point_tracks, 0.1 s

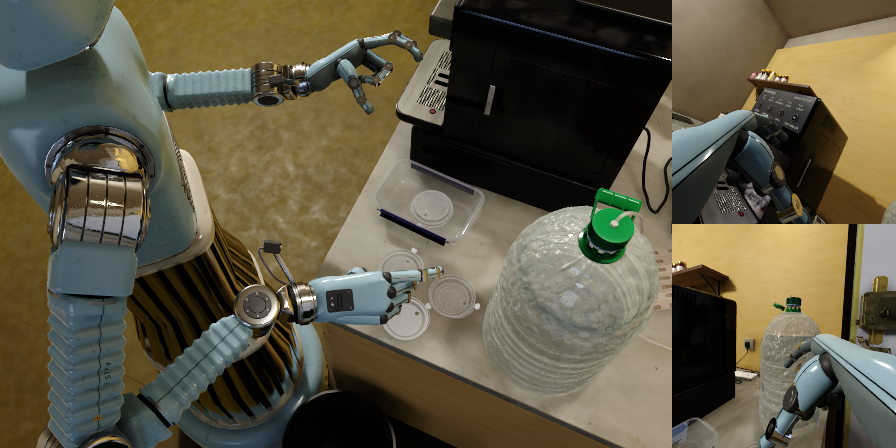R 101 79 1018, 43 -16 89, 90 -4 -44, 73, tips 16 23 126, 16 155 127, 7 69 81, -9 63 73, -21 61 63. L 103 -268 1164, 72 68 -17, -67 73 8, 108, tips 16 -23 126, 26 -155 127, 7 -155 127, -10 -63 72, -21 -61 63. Camera 1183, -7 -50 -86
0: (369.0, 289.9, 0.912)
1: (370.9, 271.4, 1.039)
2: (424.4, 271.0, 0.998)
3: (0.016, 0.023, 0.126)
4: (0.016, 0.155, 0.127)
5: (0.007, 0.069, 0.081)
6: (-0.009, 0.063, 0.073)
7: (-0.021, 0.061, 0.063)
10: (343.8, 39.1, 1.185)
11: (366.8, 105.1, 1.169)
12: (413.5, 53.4, 1.159)
13: (0.016, -0.023, 0.126)
14: (0.026, -0.155, 0.127)
15: (0.007, -0.155, 0.127)
16: (-0.010, -0.063, 0.072)
17: (-0.021, -0.061, 0.063)

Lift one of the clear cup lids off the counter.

0: (378.4, 275.7, 0.923)
1: (376.7, 270.6, 1.051)
2: (430.1, 263.5, 1.014)
4: (0.017, 0.155, 0.127)
6: (-0.009, 0.063, 0.072)
7: (-0.020, 0.060, 0.063)
10: (343.9, 39.4, 1.184)
11: (366.8, 105.4, 1.168)
12: (413.7, 53.7, 1.158)
17: (-0.020, -0.061, 0.063)
